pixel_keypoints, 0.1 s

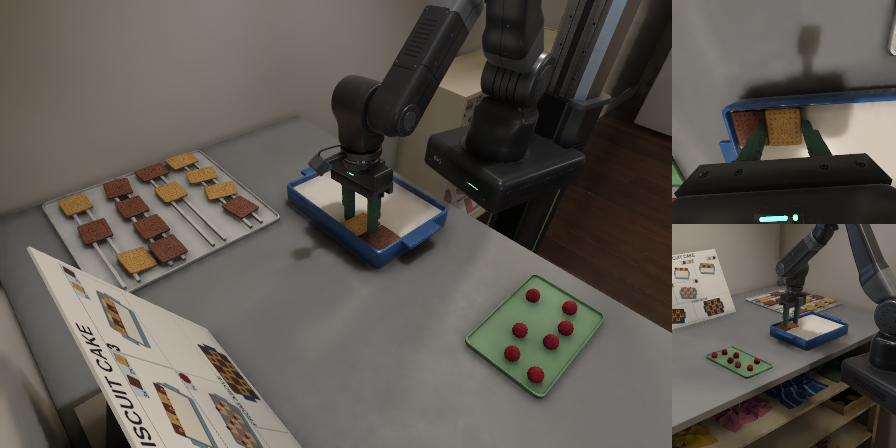R 46 -9 826, 3 81 59, -66 -43 62, 51. Base. Camera 1419, 4 -77 -64

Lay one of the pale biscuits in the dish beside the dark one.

R524406500539505496509478504 B500500500
